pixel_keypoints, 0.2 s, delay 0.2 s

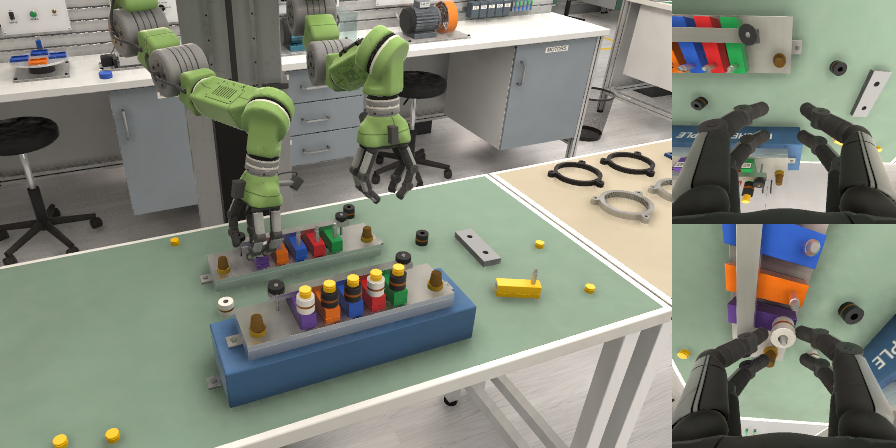R -158 40 1089, -17 90 40, 59 42 -69, 29, tips 18 -25 146, 18 20 147, -18 27 147, -18 -27 146. L 91 -62 1093, 5 91 40, 93 -18 31, 34, tips 19 25 147, 18 -25 147, -18 -25 146, -18 25 147. Base. Camera 680, 0 -85 -52

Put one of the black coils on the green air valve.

R423442500409521502423540498t500497500i500504500m500500500r500500500 L546357500559446499535453501t500500500i500500500m500500500r500499500 B500500500
